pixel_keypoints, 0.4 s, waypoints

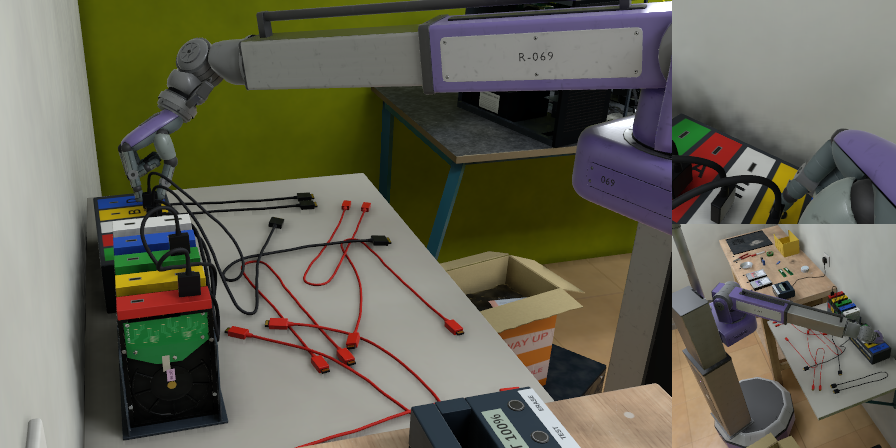R -298 -50 1242, 11 99 8, -94 13 -31, 1, tips 16 33 121, 16 65 123, 7 33 70, -8 29 64, -17 31 56. Base. Camera 604, 2 -90 -43

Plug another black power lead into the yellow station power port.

R306347503320458502310459504t503539478i508458480m500500501r500501500l500500501 B500500500
